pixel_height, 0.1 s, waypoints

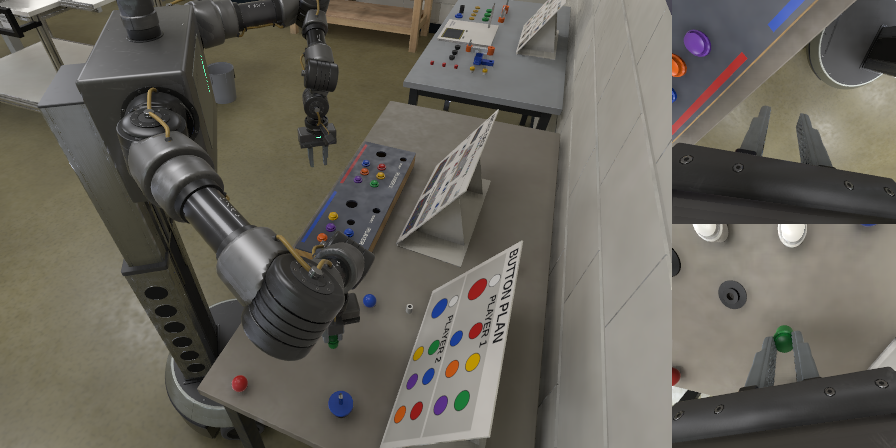R -16 841 488, 0 100 0, 98 0 20, 20. L -64 791 1078, 0 100 1, -97 0 -23, 32. Base. Camera 907, -1 70 71, 100 1 0

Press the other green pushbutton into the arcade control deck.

R333319096499500500480 L317161116500500499499 B500500500
